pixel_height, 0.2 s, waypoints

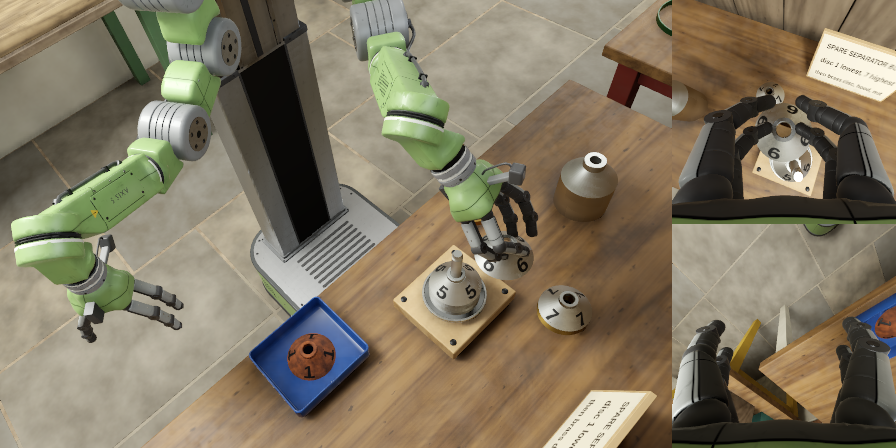R -454 785 387, 0 100 0, 100 0 9, 126, tips 18 -74 147, 18 74 147, -18 74 147, -18 -74 147. L 176 709 443, 56 77 -31, -48 -1 -88, 21, tips 19 20 145, 18 -17 145, -18 -21 146, -18 22 146. Base. Camera 943, -11 81 57, 99 14 0

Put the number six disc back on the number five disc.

R133319158500498500500i500500500m500500500r500500500 L468233244500495500499i500500500m500504499r500496498 B500500500
